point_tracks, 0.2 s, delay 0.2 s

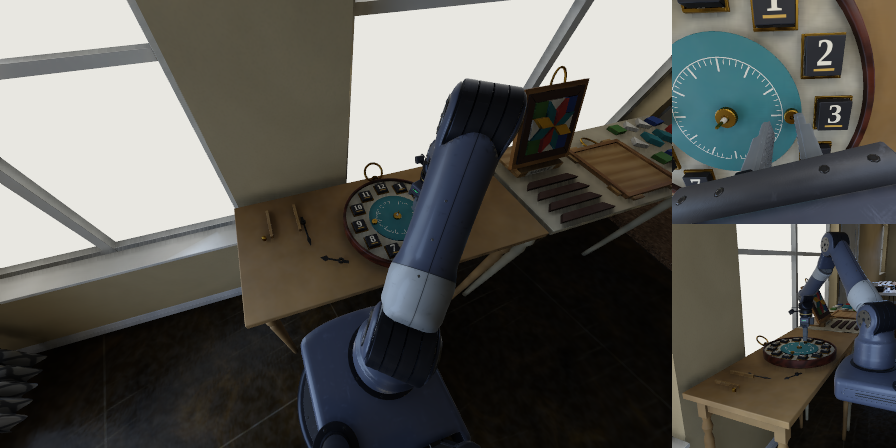R 289 -63 864, -1 58 81, 84 -43 32, 27. Base. Camera 734, 0 -58 -81
0: (429.3, 179.8, 0.766)
1: (413.3, 207.6, 0.856)
2: (423.4, 202.0, 0.871)
base: (0.000, 0.000, 0.000)

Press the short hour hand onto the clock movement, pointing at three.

0: (410.6, 184.9, 0.718)
1: (396.4, 215.3, 0.804)
2: (405.9, 206.4, 0.826)
